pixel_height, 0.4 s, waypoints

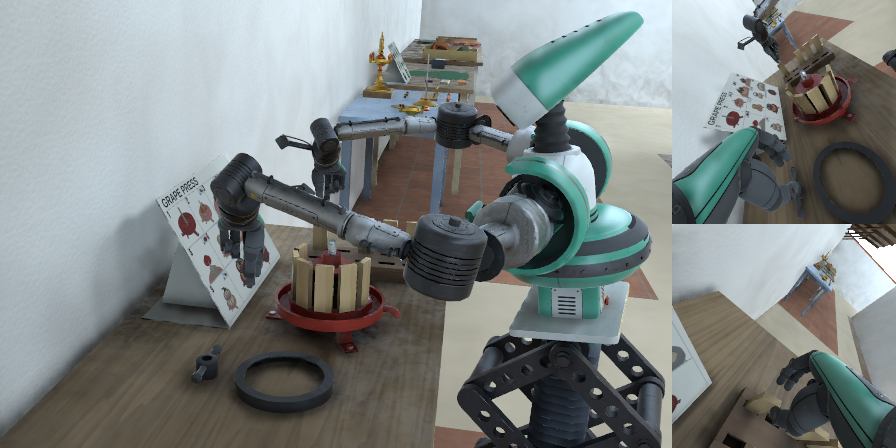R -14 539 1765, 0 100 0, 12 0 99, 30, tips 15 25 125, 24 69 125, 6 69 125, -10 40 66, -21 39 60. L -123 484 1161, 0 100 0, 3 0 -100, 28, tips 15 -26 125, 23 -69 125, 6 -69 125, -10 -40 67, -22 -39 60. Base. Camera 697, 1 32 95, 100 -4 0

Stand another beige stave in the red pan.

R321218118500501501501t500500500m500499500r500501500l500500499 L250274212500500500501t500500500i500500500m499500499r500499500l500500500 B500500500
